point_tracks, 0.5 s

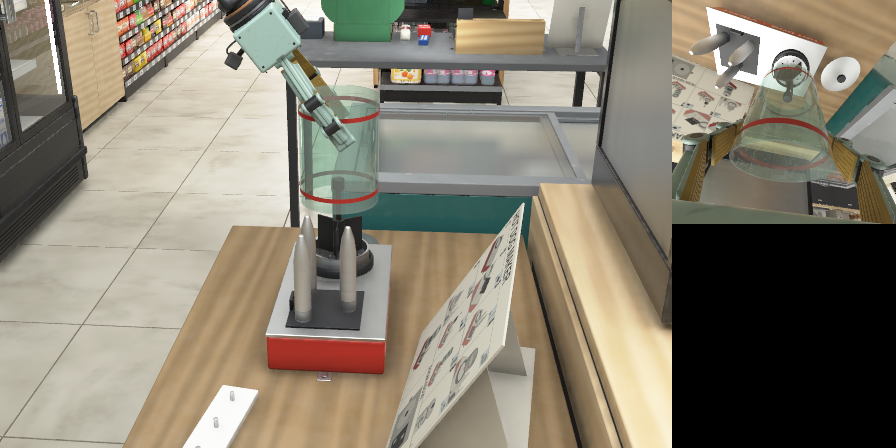R 8 -168 1435, 59 72 36, -5 -41 91, 139. Camera 774, -1 -91 -41
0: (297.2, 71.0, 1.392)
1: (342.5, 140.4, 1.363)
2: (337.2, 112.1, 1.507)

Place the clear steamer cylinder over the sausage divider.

0: (296.8, 78.8, 1.397)
1: (341.7, 147.2, 1.372)
2: (336.6, 120.1, 1.508)
